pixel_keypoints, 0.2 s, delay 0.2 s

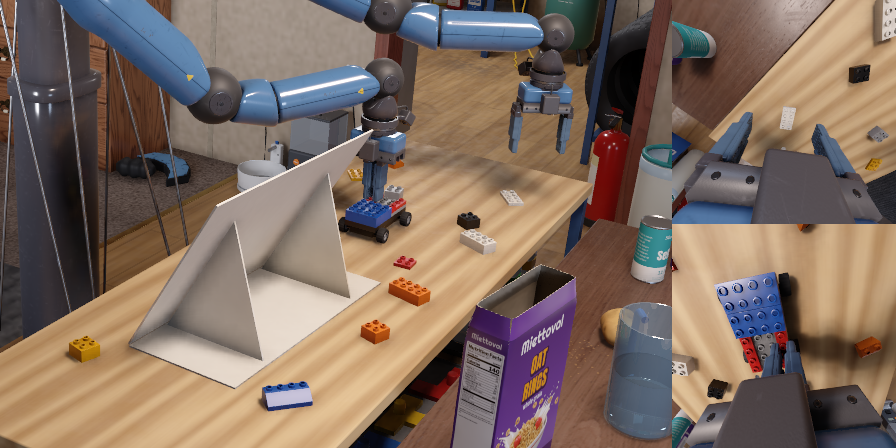R 71 -59 2103, -7 92 39, -87 -24 42, 9. L 395 -154 2177, -7 92 39, -99 -1 -15, 86. Base. Camera 1687, 7 -92 -39

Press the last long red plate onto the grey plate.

R541365500541456501531452499 L709296500674383500725385500 B500500500
